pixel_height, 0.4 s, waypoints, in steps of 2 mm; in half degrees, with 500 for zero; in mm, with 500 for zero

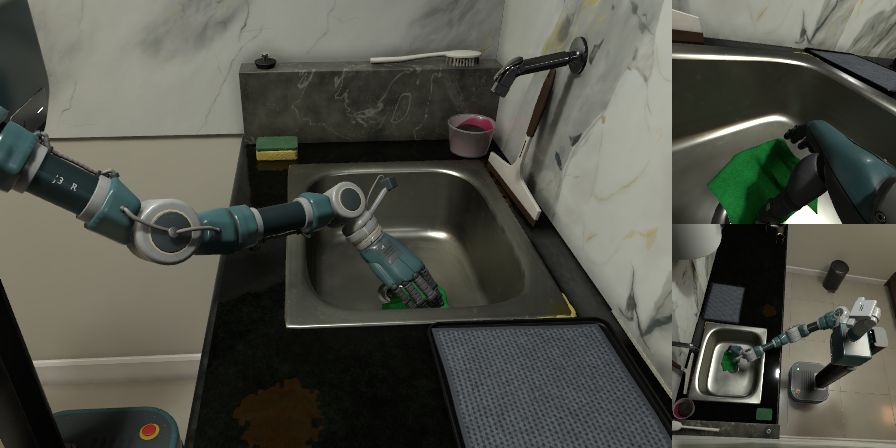R 149 696 862, 32 92 21, 65 -5 -76, 96, tips 15 -12 123, 21 104 125, 4 106 125, -14 102 123, -27 97 106. Camera 1453, 0 54 84, 100 0 0

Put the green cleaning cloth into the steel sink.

R413268404500500500500t500500500i501502500m500501500r502505498l499507496
